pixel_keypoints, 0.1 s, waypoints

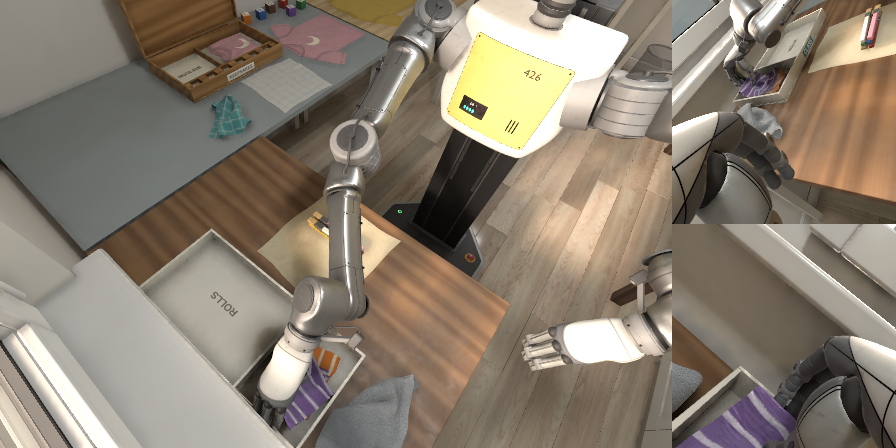R -101 343 633, -18 72 67, -46 54 -70, 28, tips 15 29 134, 25 73 135, 7 73 135, -11 73 131. L 403 241 641, -6 56 83, 99 -4 11, 44, tips 14 -21 134, 25 -81 136, 6 -81 135, -11 -82 132. Base. Camera 774, 6 -56 -83

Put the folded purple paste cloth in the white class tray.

R453725496452751492436790481t500500500i500501500m500500500r500500500 L750658501721683500694687501t500500500i500500500m500500500r500500500
